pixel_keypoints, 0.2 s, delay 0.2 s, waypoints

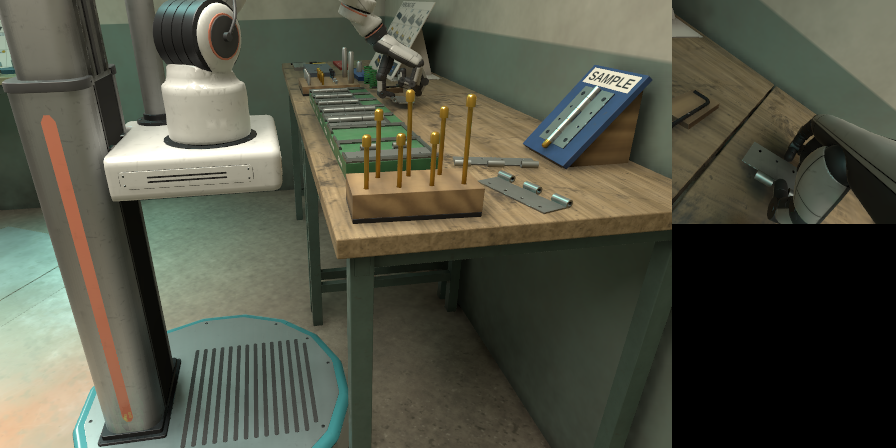R 193 -365 1418, 2 89 45, 100 -6 7, 19, tips 24 38 155, 24 95 156, 9 61 93, -14 58 83, -30 58 75. Base. Camera 1118, -2 -90 -43

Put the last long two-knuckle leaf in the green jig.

R565236484559301485568301484t501515494i502487494m500501497r500501498l500501497 B500500500
